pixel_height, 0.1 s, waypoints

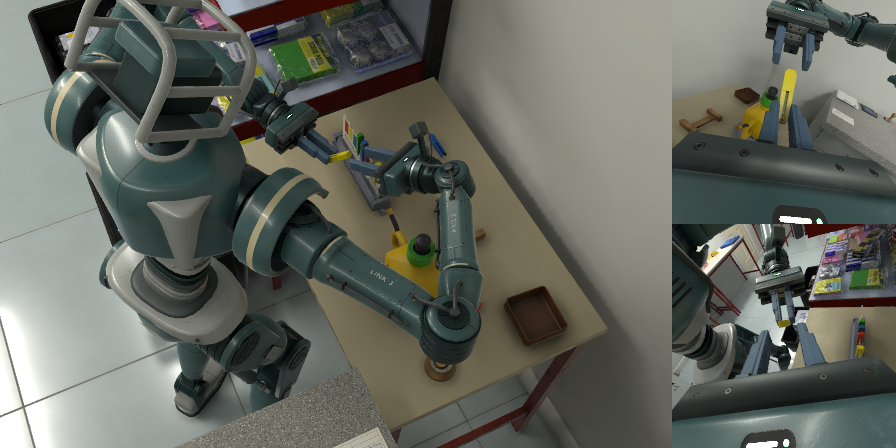R 69 1231 891, -75 40 53, 63 16 76, 36. L 2 1279 936, 77 9 -64, -62 -15 -77, 13. Base. Camera 1596, 1 86 52, 100 -1 0

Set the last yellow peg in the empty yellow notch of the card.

R362158364500499500491 L327154316500500500487 B500500500
